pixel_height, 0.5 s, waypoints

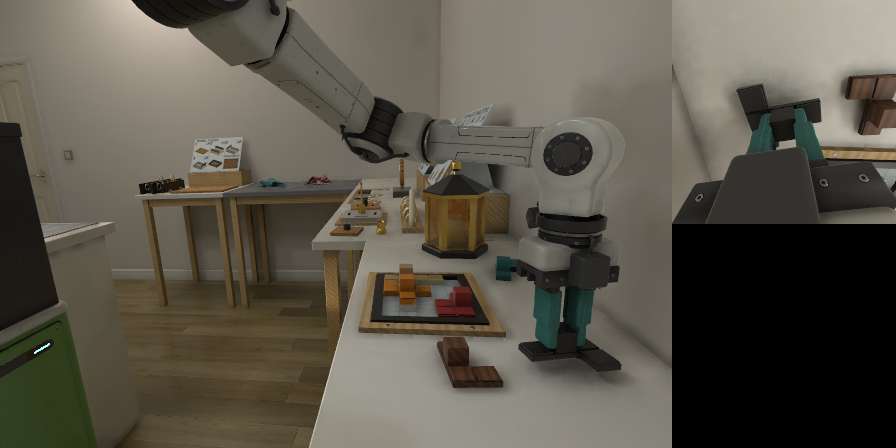R 269 247 414, 0 100 0, -100 0 -8, 26. Base. Camera 296, -1 22 98, 100 5 0

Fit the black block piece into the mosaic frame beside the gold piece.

R506270102500511500474 B500500500
